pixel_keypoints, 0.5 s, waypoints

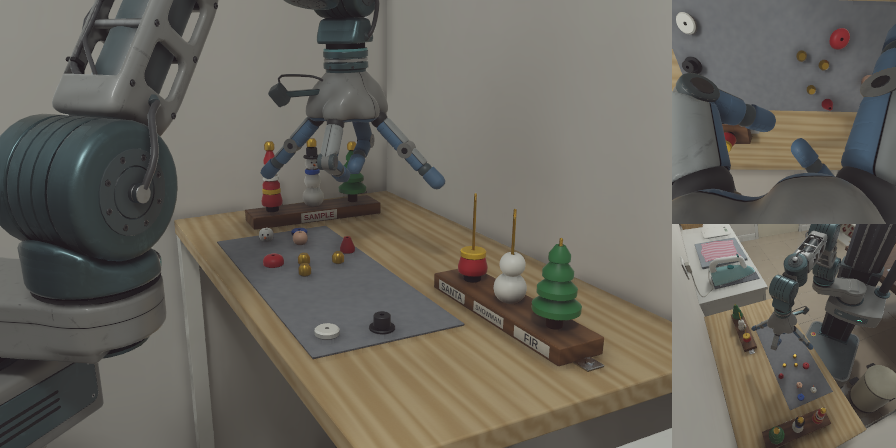R 18 -53 954, 3 95 30, 35 -29 89, 30, tips 0 -25 128, 124 0 138, 0 24 128, -124 0 138. Camera 370, -2 -95 -30

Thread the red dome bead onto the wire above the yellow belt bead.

R445366559443492560455479554t500500500i500500500m500500500r500500500
